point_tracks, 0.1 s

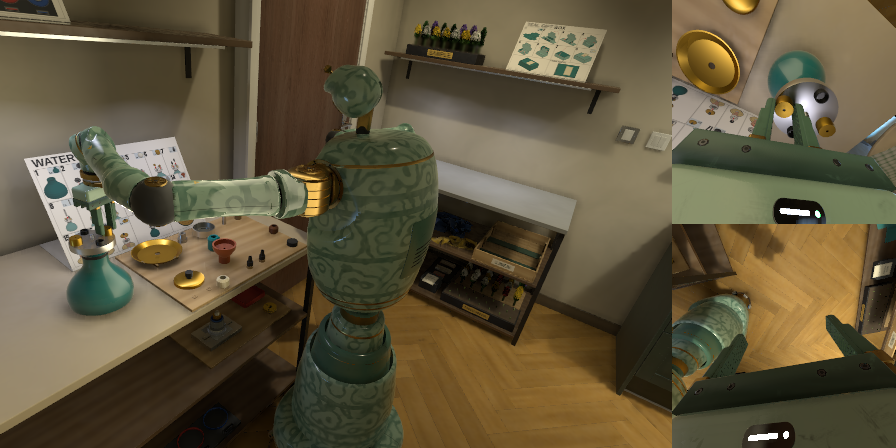R 254 -178 1655, -13 89 44, 54 -31 78, 110. L -581 7 970, -13 88 45, -31 39 -87, 25. Base. Camera 716, 13 -89 -44
0: (399.8, 154.6, 1.602)
1: (387.5, 185.1, 1.604)
2: (400.3, 178.3, 1.706)
10: (97.9, 181.6, 0.917)
11: (97.3, 229.6, 0.951)
12: (112.0, 222.5, 0.990)
base: (0.000, 0.000, 0.000)

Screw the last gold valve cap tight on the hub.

0: (399.8, 154.6, 1.601)
1: (387.5, 185.1, 1.604)
2: (400.2, 178.2, 1.705)
10: (97.7, 181.3, 0.917)
11: (94.5, 230.6, 0.944)
12: (114.3, 221.1, 0.996)
